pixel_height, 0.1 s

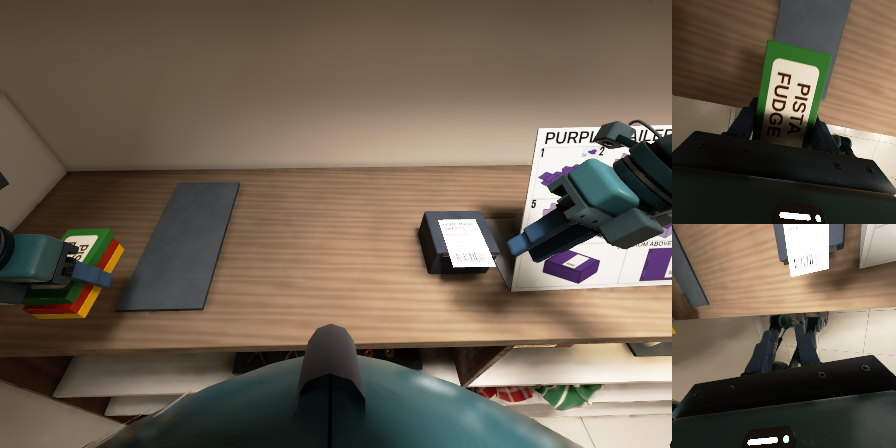R 249 308 237, -43 90 7, 90 42 6, 30. L -363 366 227, 0 94 34, 100 -1 1, 62. Base. Head -1 48. Camera 525, 0 74 67, 100 0 0

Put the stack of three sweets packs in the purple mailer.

R530248217 L075278160500500500490 B499485501 E499500
